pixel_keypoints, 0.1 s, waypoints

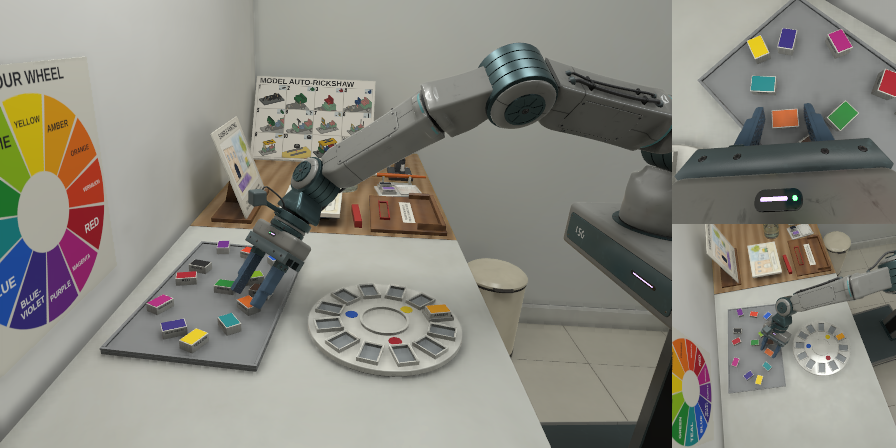R -149 117 826, -51 85 -11, -66 -31 68, 51. Base. Camera 463, 4 -93 -37

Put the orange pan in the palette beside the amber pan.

R449518503424620503401595504 B500500500
